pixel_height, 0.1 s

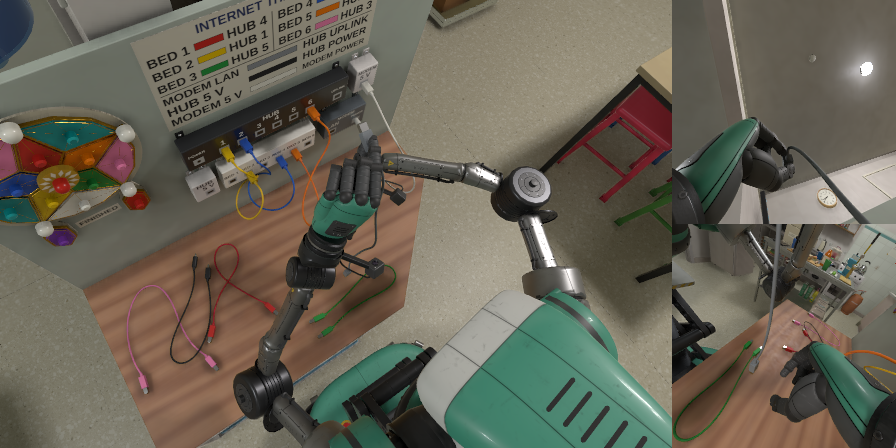R 103 941 358, 15 97 -20, -74 -2 -67, 17, tips 15 24 124, 15 70 125, 7 43 75, -10 40 66, -22 39 59. L 93 503 332, 15 -37 92, -26 88 40, 1, tips 15 -35 124, 16 -58 126, 6 -45 63, -10 -43 56, -22 -42 51. Base. Camera 1099, 9 92 39, 100 -9 0

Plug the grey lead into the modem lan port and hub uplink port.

R337252137486511489500t500500500i500500500m499500500r500500499l500500500 L368146596500500500499t502487496i502513496m500500500r500501500l500500500 B500500500
